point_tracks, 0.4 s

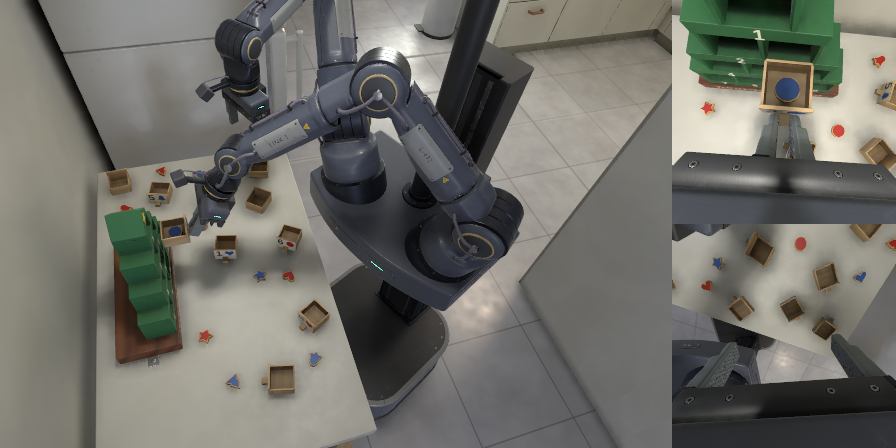R -198 -209 1041, -6 60 80, -68 -61 41, 110. L -310 7 1006, -53 61 58, -29 -78 56, 13. Base. Camera 1012, 7 -60 -80
0: (243.1, 86.9, 0.945)
1: (265.7, 146.7, 1.014)
2: (231.5, 116.2, 1.067)
10: (215.2, 190.4, 0.936)
11: (193.5, 220.3, 1.016)
12: (195.2, 232.0, 0.997)
base: (0.000, 0.000, 0.000)

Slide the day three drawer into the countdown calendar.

0: (243.2, 86.9, 0.945)
1: (265.6, 146.6, 1.014)
2: (231.5, 116.2, 1.067)
10: (202.2, 192.9, 0.932)
11: (181.6, 223.7, 1.009)
12: (182.9, 233.6, 0.994)
base: (0.000, 0.000, 0.001)
